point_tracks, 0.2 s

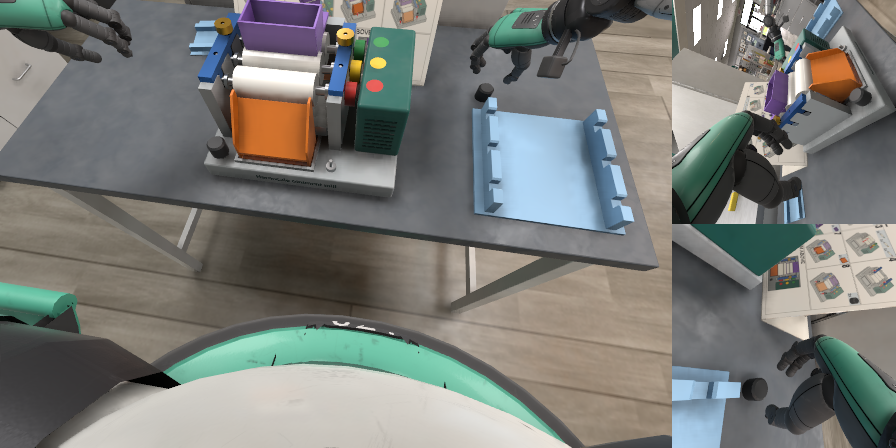R 315 -304 589, 22 16 96, -78 -57 27, 46, tips 15 17 124, 24 77 125, 6 77 125, -10 40 66, -21 39 60. L -337 -255 433, 17 -8 98, -96 21 18, 37, tips 15 -21 124, 24 -73 126, 6 -74 126, -10 -40 66, -21 -39 59. Base. Head 9 60. Camera 1297, -1 -41 -91
0: (515.5, 21.1, 0.473)
1: (508.4, 77.5, 0.580)
2: (478.2, 63.3, 0.597)
3: (0.015, 0.017, 0.124)
4: (0.024, 0.077, 0.125)
5: (0.006, 0.077, 0.125)
6: (-0.010, 0.040, 0.066)
7: (-0.021, 0.039, 0.060)
10: (0.0, -7.6, 0.315)
11: (89.5, 55.1, 0.438)
12: (121.4, 42.5, 0.428)
13: (0.015, -0.021, 0.124)
14: (0.024, -0.073, 0.126)
15: (0.006, -0.074, 0.126)
16: (-0.010, -0.040, 0.066)
17: (-0.021, -0.039, 0.059)
base: (0.000, 0.000, 0.000)
head: (0.152, 1.047)

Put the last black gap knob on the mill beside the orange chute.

0: (507.8, 37.4, 0.494)
1: (502.7, 89.0, 0.600)
2: (473.4, 74.9, 0.618)
5: (0.006, 0.076, 0.125)
10: (0.1, -7.7, 0.315)
11: (89.6, 55.1, 0.438)
12: (121.5, 42.4, 0.428)
14: (0.024, -0.072, 0.126)
17: (-0.021, -0.038, 0.059)
